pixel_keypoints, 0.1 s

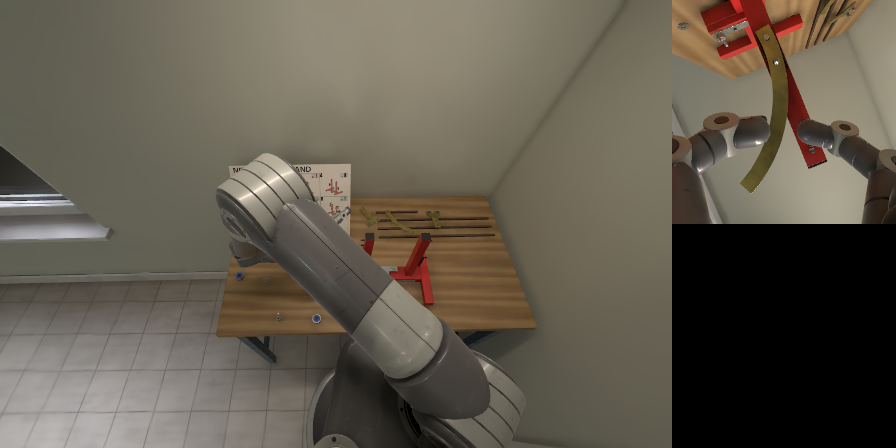R 26 86 865, 90 9 43, 2 -99 15, 22, tips 0 -24 158, 30 122 160, 0 21 160, -30 123 159. Base. Camera 981, 0 -55 -83

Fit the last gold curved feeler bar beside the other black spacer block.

R470538500507554499508528501t500496500i500503498m500504500r500502498 B500500500
